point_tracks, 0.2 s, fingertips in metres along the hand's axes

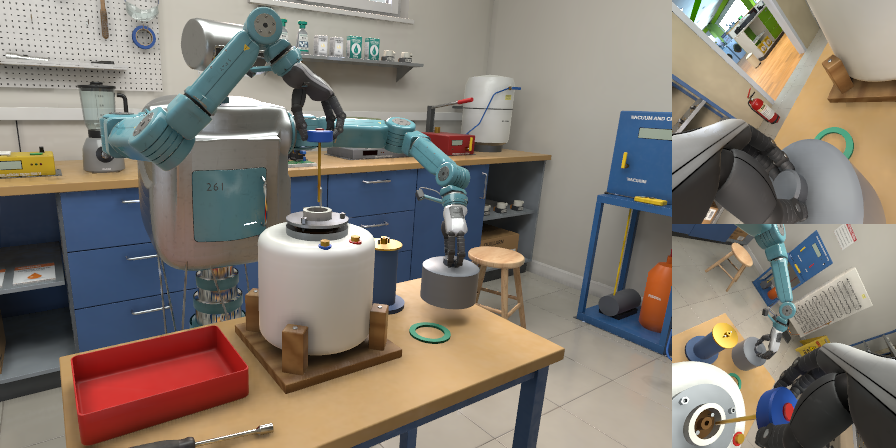R -36 -184 965, 11 99 3, 86 -11 51, 42, tips 16 18 124, 24 73 125, 3 76 126. L 291 90 1210, -3 97 26, -2 -26 97, 31, tips 13 -21 124, 21 -66 125, 3 -67 125. Base. Camera 1243, 3 -97 -26
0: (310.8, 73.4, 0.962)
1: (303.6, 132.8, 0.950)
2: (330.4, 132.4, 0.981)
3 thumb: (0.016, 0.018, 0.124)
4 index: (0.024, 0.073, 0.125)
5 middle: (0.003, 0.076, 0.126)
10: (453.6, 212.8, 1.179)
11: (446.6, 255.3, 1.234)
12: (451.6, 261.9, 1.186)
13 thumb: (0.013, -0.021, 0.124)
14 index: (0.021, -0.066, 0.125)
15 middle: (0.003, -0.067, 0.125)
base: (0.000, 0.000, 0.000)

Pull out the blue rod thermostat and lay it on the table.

0: (310.0, 73.1, 0.962)
1: (306.2, 132.4, 0.954)
2: (326.7, 132.1, 0.978)
3 thumb: (0.023, 0.073, 0.097)
4 index: (0.020, 0.037, 0.110)
5 middle: (0.004, 0.054, 0.117)
10: (453.2, 212.1, 1.178)
11: (446.9, 255.6, 1.227)
12: (450.5, 260.2, 1.192)
13 thumb: (0.021, -0.073, 0.097)
14 index: (0.020, -0.029, 0.106)
15 middle: (0.005, -0.046, 0.116)
